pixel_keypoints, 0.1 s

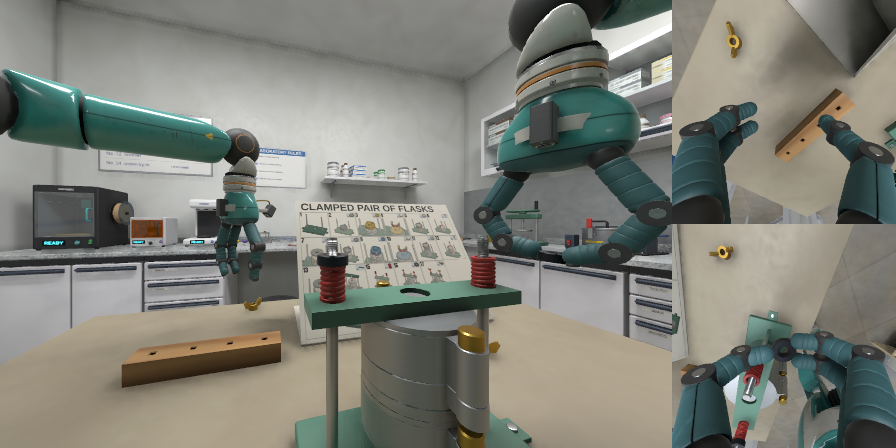R 202 36 206, 0 100 1, 55 1 -83, 16, tips 0 -18 128, 12 15 131, -12 15 131. L -186 87 435, 0 100 0, 79 0 -61, 68, tips 0 48 146, 12 -37 147, -12 -37 147. Base. Head 21 0. Camera 212, 0 -100 0

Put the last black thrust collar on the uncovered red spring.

R678302534664491504691491567t500505498i500495498m500495498 L404473500413568514394561488t500491500i500512500m500512500 B500500500
